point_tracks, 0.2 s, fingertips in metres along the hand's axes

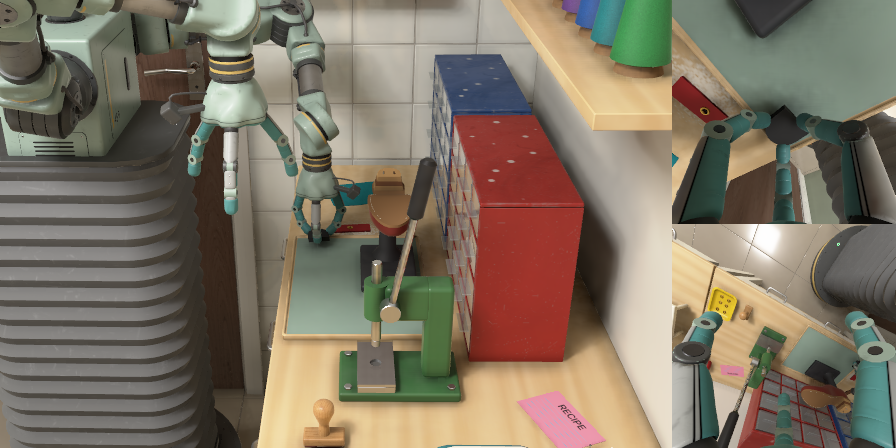R -137 -64 1199, 1 89 46, 3 -46 89, 142, tips 0 -82 147, 71 41 147, -71 41 147. L -37 16 1791, 1 89 46, -6 46 -89, 35, tips 0 25 145, 23 -13 145, -22 -14 145. Base. Camera 868, -1 -89 -46
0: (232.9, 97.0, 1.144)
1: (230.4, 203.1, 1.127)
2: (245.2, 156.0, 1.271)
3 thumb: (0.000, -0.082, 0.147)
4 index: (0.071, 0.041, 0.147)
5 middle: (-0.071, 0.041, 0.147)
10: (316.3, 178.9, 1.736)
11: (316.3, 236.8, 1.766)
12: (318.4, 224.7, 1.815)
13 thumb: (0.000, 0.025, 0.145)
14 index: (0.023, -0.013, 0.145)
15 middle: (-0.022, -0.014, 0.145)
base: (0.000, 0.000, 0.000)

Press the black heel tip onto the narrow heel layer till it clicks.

0: (232.6, 97.1, 1.144)
1: (230.2, 203.2, 1.126)
2: (245.0, 156.0, 1.271)
10: (315.9, 148.4, 1.705)
11: (315.8, 206.3, 1.742)
12: (318.1, 197.8, 1.778)
13 thumb: (0.000, -0.004, 0.130)
14 index: (-0.013, 0.007, 0.120)
15 middle: (0.012, 0.007, 0.121)
